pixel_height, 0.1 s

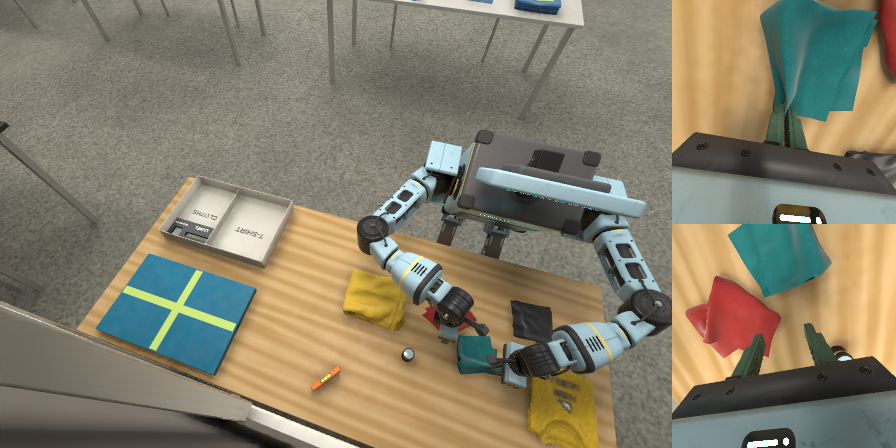R 323 1049 277, 14 99 -5, -33 0 -94, 55. L 474 1112 176, -12 99 5, 32 -1 95, 4. Base. Camera 1136, -2 84 54, 100 2 0

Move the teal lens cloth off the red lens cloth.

R446330087 L496369024500500500497 B500500500
